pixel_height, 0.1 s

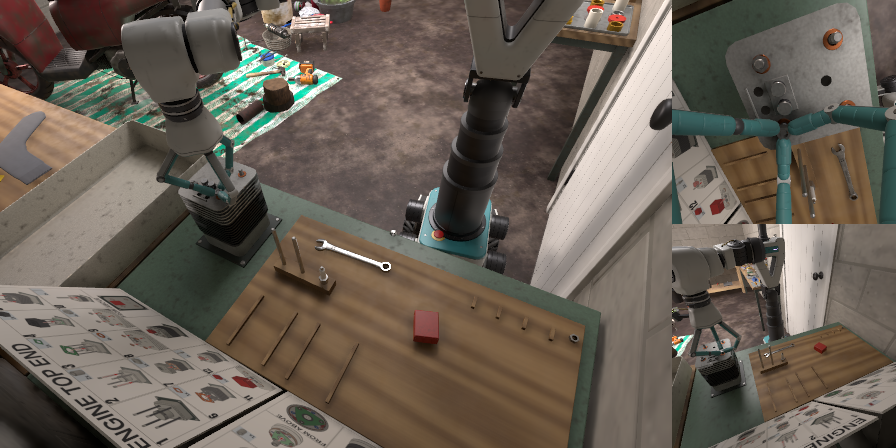R -255 510 477, -3 100 1, 97 3 22, 10, tips 0 -12 166, 10 5 166, -10 5 166. Base. Camera 662, -6 78 62, 100 7 0

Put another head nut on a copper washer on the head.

R222201149498500497497t500501500i499499500m501500500 B500500500
